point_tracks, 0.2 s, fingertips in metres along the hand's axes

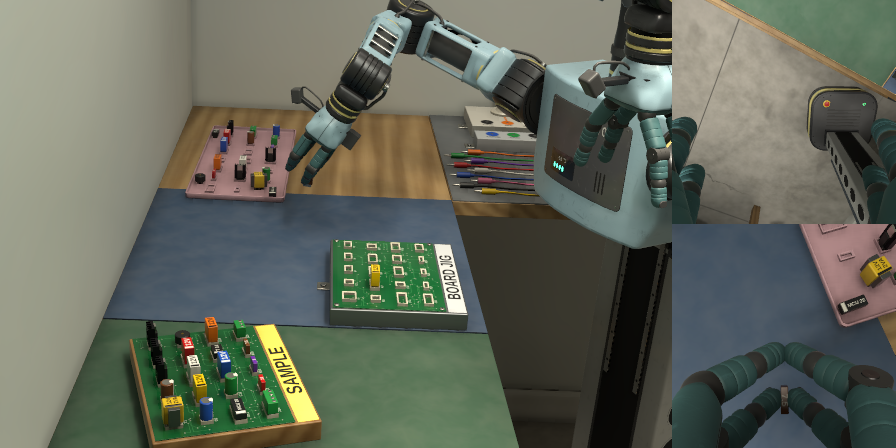R -63 -97 1819, -52 70 49, 32 -37 87, 0, tips 19 -6 131, 19 7 130, -19 9 131, -19 -9 131. L 337 -58 1159, -4 91 41, -44 -38 81, 112, tips 19 66 131, 19 -66 131, -19 -66 131, -19 66 131. Base. Camera 755, 5 -91 -40
0: (334.3, 118.1, 1.760)
1: (297.8, 170.4, 1.810)
2: (301.8, 166.8, 1.827)
3 thumb: (0.019, -0.006, 0.131)
4 index: (0.019, 0.007, 0.130)
5 middle: (-0.019, 0.009, 0.131)
6 ring: (-0.019, -0.009, 0.131)
10: (648.2, 69.2, 1.110)
11: (592.9, 152.9, 1.213)
12: (671.3, 192.4, 1.106)
13 thumb: (0.019, 0.066, 0.131)
14 index: (0.019, -0.066, 0.131)
15 middle: (-0.019, -0.066, 0.131)
16 ring: (-0.019, 0.066, 0.131)
base: (0.000, 0.000, 0.000)

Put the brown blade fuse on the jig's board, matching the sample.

0: (348.4, 120.9, 1.749)
1: (311.1, 176.5, 1.787)
2: (312.7, 172.5, 1.806)
3 thumb: (0.019, -0.003, 0.129)
4 index: (0.019, 0.004, 0.129)
5 middle: (-0.019, 0.004, 0.129)
6 ring: (-0.019, -0.003, 0.129)
10: (648.1, 69.1, 1.110)
11: (592.8, 152.7, 1.213)
12: (671.2, 192.3, 1.106)
